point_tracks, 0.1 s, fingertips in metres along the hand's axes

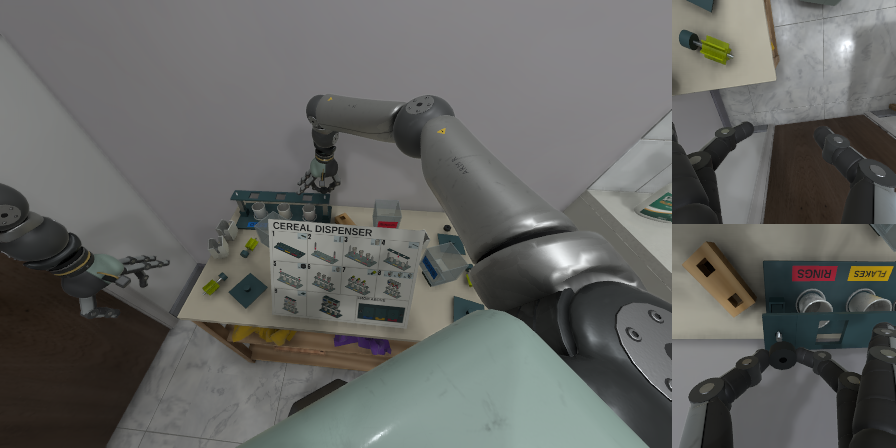R -45 -131 833, -7 54 84, -100 -2 -7, 21, tips 0 -22 144, 23 89 140, 0 17 146, -23 89 140. L -512 179 552, 0 67 75, -30 71 -64, 60, tips 0 40 145, 23 -103 129, 0 -38 147, -23 -102 129. Base. Head -25 48. Camera 707, 0 -67 -75
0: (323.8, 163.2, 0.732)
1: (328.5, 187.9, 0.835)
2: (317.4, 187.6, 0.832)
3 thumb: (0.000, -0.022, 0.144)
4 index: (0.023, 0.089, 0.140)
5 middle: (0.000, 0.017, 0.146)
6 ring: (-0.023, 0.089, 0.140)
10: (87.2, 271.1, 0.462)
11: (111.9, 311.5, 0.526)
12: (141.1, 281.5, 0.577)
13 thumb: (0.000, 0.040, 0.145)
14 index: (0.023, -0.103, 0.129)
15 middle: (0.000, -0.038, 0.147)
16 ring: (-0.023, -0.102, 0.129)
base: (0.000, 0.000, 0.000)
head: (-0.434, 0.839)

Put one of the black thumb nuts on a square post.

0: (323.8, 164.2, 0.734)
1: (326.5, 188.6, 0.836)
2: (319.3, 188.5, 0.833)
3 thumb: (0.000, -0.008, 0.139)
5 middle: (0.000, -0.003, 0.138)
10: (87.2, 271.2, 0.462)
11: (111.6, 311.7, 0.526)
12: (141.2, 281.4, 0.577)
14 index: (0.023, -0.102, 0.130)
15 middle: (0.000, -0.039, 0.147)
head: (-0.431, 0.839)
